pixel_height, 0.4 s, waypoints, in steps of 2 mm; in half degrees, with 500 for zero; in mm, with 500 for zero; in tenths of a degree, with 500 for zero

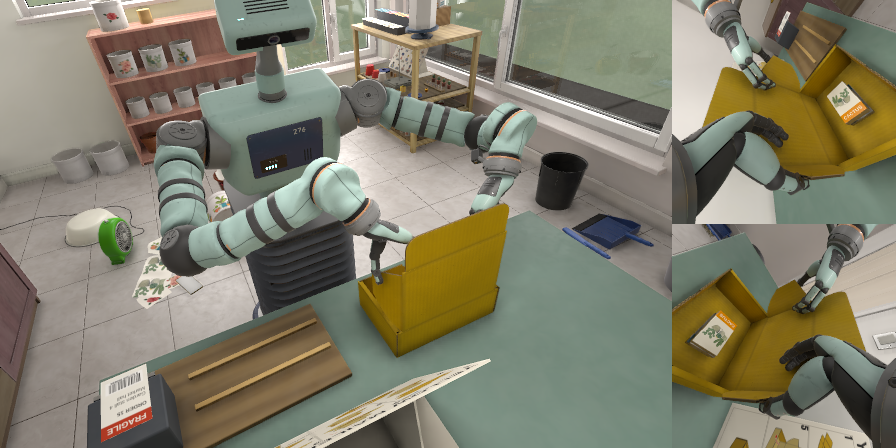R 63 495 494, 3 95 -32, 100 0 10, 52, tips 12 7 104, 18 72 105, 4 70 105. L 245 495 578, 22 95 -24, 73 0 69, 52, tips 12 -6 105, 18 -72 105, 4 -70 106. Base. Camera 1467, -5 60 80, 100 9 0

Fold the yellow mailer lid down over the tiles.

R411267486501509501501t505501500i500500500m498504500 L476240486501492500497t501500500i500500500m500498500 B500500500
